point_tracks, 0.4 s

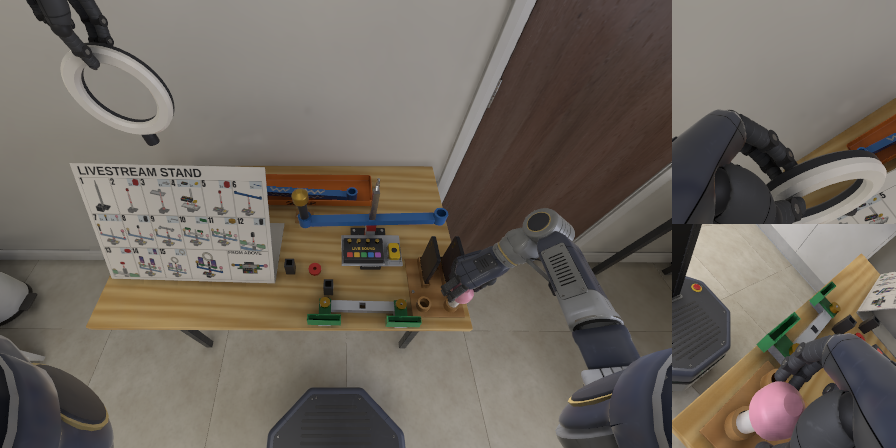R 311 166 734, -1 57 82, -96 21 -16, 55, tips 15 11 125, 24 82 126, 6 80 125, -10 40 66, -21 39 59. L -363 -259 453, 0 57 82, 1 82 -57, 16, tips 15 -30 125, 24 -60 125, 5 -61 125, -10 -43 56, -22 -42 51. Base. Head 0 55. Camera 803, 0 -57 -82
0: (482.1, 268.8, 0.636)
1: (475.8, 287.1, 0.740)
2: (448.2, 294.7, 0.728)
3: (0.015, 0.011, 0.125)
4: (0.024, 0.082, 0.126)
5: (0.006, 0.080, 0.125)
6: (-0.010, 0.040, 0.066)
7: (-0.021, 0.039, 0.059)
10: (28.3, -53.7, 0.354)
11: (89.6, 57.8, 0.443)
12: (100.2, 45.9, 0.463)
13: (0.015, -0.030, 0.125)
14: (0.024, -0.060, 0.125)
15: (0.005, -0.061, 0.125)
16: (-0.010, -0.043, 0.056)
17: (-0.022, -0.042, 0.051)
base: (0.000, 0.000, 0.000)
head: (-0.001, 0.963)

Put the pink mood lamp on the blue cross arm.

0: (481.8, 269.4, 0.637)
1: (473.2, 288.1, 0.740)
2: (450.6, 294.4, 0.731)
3: (0.015, 0.017, 0.125)
4: (0.024, 0.074, 0.126)
5: (0.006, 0.072, 0.125)
6: (-0.010, 0.040, 0.065)
7: (-0.021, 0.039, 0.060)
10: (27.9, -54.3, 0.354)
11: (91.6, 55.0, 0.446)
12: (97.9, 48.0, 0.458)
13: (0.019, -0.058, 0.114)
14: (0.020, -0.041, 0.117)
15: (0.005, -0.052, 0.121)
17: (-0.021, -0.042, 0.051)
